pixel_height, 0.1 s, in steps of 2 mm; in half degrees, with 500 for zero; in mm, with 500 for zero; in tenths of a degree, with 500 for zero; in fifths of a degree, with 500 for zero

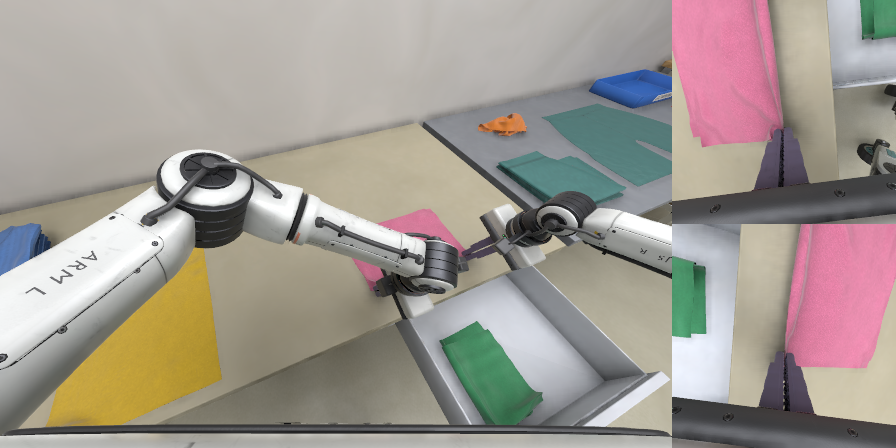R 352 550 356, -12 95 30, -35 -33 88, 3. L 105 549 256, -13 94 30, 35 33 -88, 2. Base. Head 0 50. Camera 1373, 0 77 64, 100 0 0

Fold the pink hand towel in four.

R469255410496500498510 L380291411495500498510
